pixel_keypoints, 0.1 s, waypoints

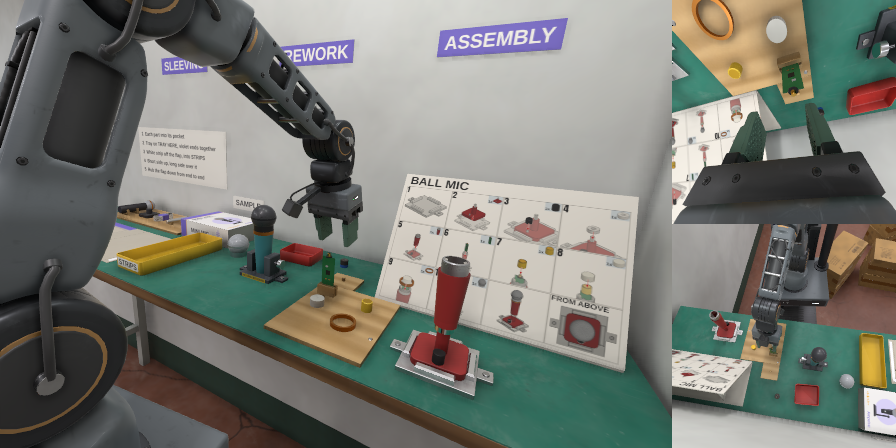R 3 21 624, 8 89 44, -83 -19 53, 51. Base. Camera 319, 7 -97 -25

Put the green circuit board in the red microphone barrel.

R490441522509527528481518517 B500500500
